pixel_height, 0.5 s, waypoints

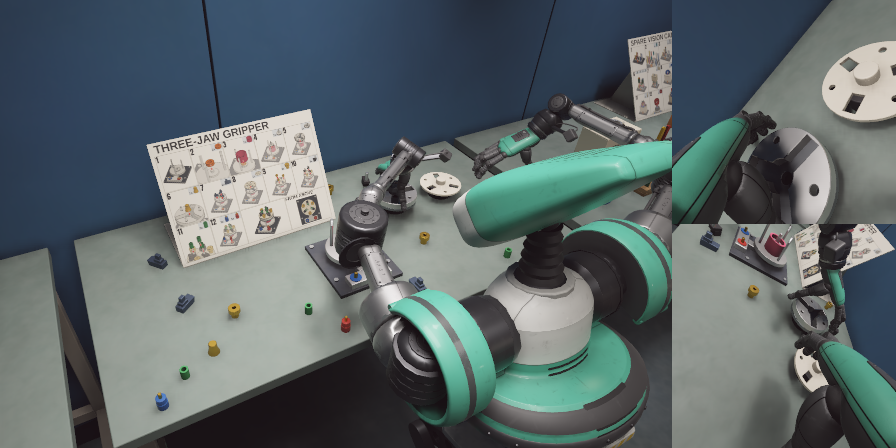R 479 727 1137, 0 100 0, -99 0 -10, 96, tips 15 -35 109, 21 128 109, 4 128 110, -13 129 106, -30 124 85. L 189 794 1145, 0 100 0, 14 0 -99, 96, tips 15 29 113, 21 -122 114, 4 -122 115, -13 -123 111, -29 -119 90. Base. Camera 840, 1 62 78, 100 -2 0

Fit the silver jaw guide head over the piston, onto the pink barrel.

R506176113500500500499t500500500i500500500m500501500r500500500l500500500 L396193045500500500500t500495503i500508505m500504503r500504503l501504504 B500500500
